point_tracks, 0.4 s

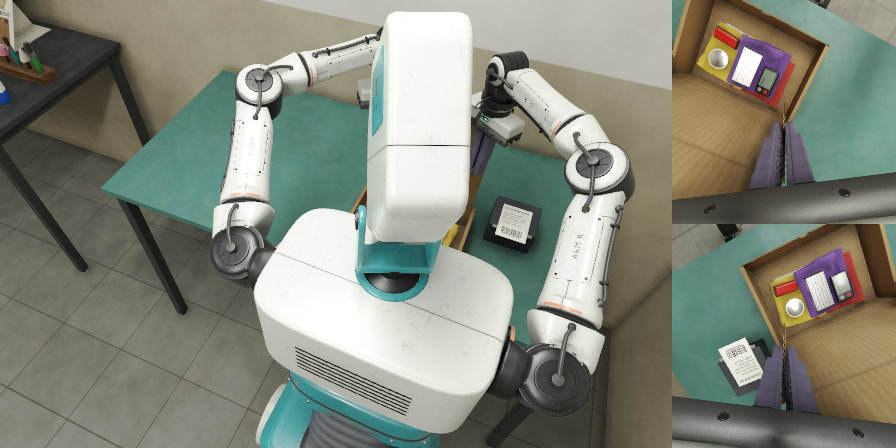R 329 -132 1095, 0 63 77, -55 -65 53, 6. L 114 -205 1152, -1 63 77, -99 12 -11, 6. Base. Camera 1018, 1 -63 -77
0: (488.7, 125.7, 1.002)
1: (479.3, 169.8, 1.088)
2: (471.5, 163.3, 1.101)
10: (385.6, 99.1, 1.059)
11: (375.9, 140.5, 1.151)
12: (386.3, 139.4, 1.154)
base: (0.000, 0.000, 0.000)

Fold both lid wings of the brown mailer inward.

0: (491.3, 127.2, 0.998)
1: (489.3, 173.9, 1.079)
2: (466.7, 162.1, 1.104)
10: (381.9, 98.8, 1.059)
11: (365.9, 138.7, 1.154)
12: (390.2, 140.4, 1.150)
